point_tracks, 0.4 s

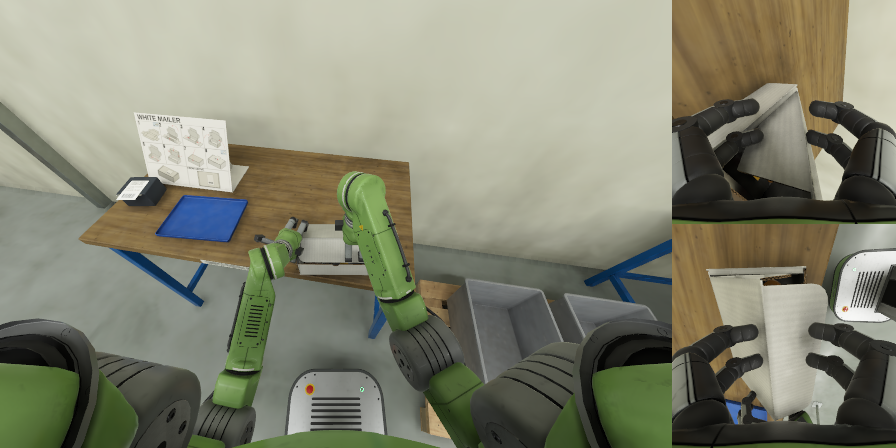R 51 60 661, 1 48 88, 0 88 -48, 48, tips 18 -32 131, 18 32 131, -18 32 131, -18 -32 131. L -128 40 746, 11 -19 98, 31 -93 -22, 47, tips 18 32 130, 18 -32 130, -18 -30 131, -18 32 131. Base. Head 0 52. Camera 727, 0 -62 -79
0: (355.3, 224.2, 0.556)
1: (351.9, 233.0, 0.677)
2: (352.8, 254.2, 0.645)
3: (0.018, -0.032, 0.131)
4: (0.018, 0.032, 0.131)
5: (-0.018, 0.032, 0.131)
6: (-0.018, -0.032, 0.131)
10: (284.9, 245.6, 0.629)
11: (299.4, 225.7, 0.739)
12: (293.9, 244.2, 0.753)
13: (0.018, 0.032, 0.130)
14: (0.018, -0.032, 0.130)
15: (-0.018, -0.030, 0.131)
16: (-0.018, 0.032, 0.131)
base: (0.000, 0.000, 0.000)
head: (0.000, 0.907)

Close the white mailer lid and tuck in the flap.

0: (350.5, 224.1, 0.564)
1: (347.7, 233.8, 0.685)
2: (348.3, 254.7, 0.651)
10: (285.5, 247.4, 0.637)
11: (299.7, 227.2, 0.746)
12: (294.3, 245.4, 0.761)
15: (-0.018, -0.038, 0.133)
16: (-0.018, 0.027, 0.129)
